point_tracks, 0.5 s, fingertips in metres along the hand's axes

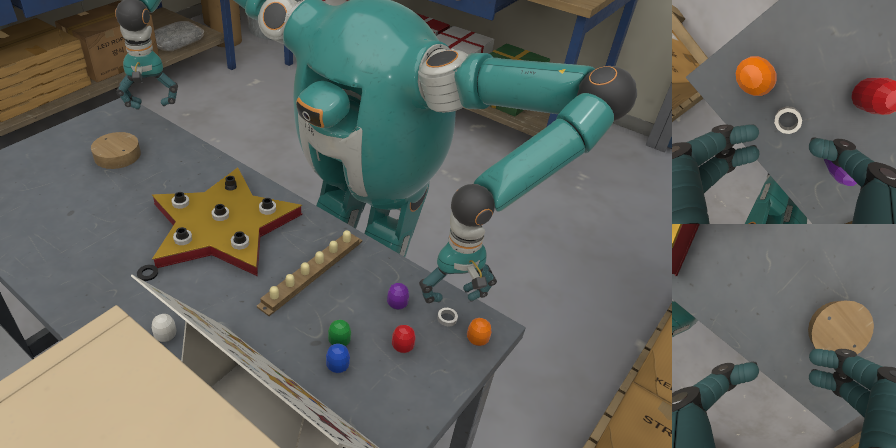R -465 -297 1549, -1 76 65, -99 6 -9, 48, tips 0 -33 129, 12 32 131, -12 32 131. L 228 143 1191, -1 75 67, -98 14 -17, 48, tips 0 33 130, 12 -32 131, -12 -32 130. Base. Camera 948, 1 -75 -66
0: (141.4, 60.8, 1.470)
1: (164.3, 104.4, 1.552)
2: (136.8, 105.7, 1.546)
3 thumb: (0.000, -0.033, 0.129)
4 index: (0.012, 0.032, 0.131)
5 middle: (-0.012, 0.032, 0.131)
10: (461.7, 252.7, 1.112)
11: (436.0, 299.7, 1.186)
12: (468.9, 294.1, 1.197)
13 thumb: (0.000, 0.033, 0.130)
14 index: (0.012, -0.032, 0.131)
15 middle: (-0.012, -0.032, 0.130)
base: (0.000, 0.000, 0.000)

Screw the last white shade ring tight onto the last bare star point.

0: (141.2, 60.9, 1.470)
1: (164.3, 104.6, 1.552)
2: (136.5, 105.8, 1.546)
4 index: (0.012, 0.032, 0.130)
5 middle: (-0.012, 0.032, 0.130)
10: (458.4, 259.7, 1.120)
11: (433.0, 306.0, 1.194)
12: (465.9, 300.4, 1.205)
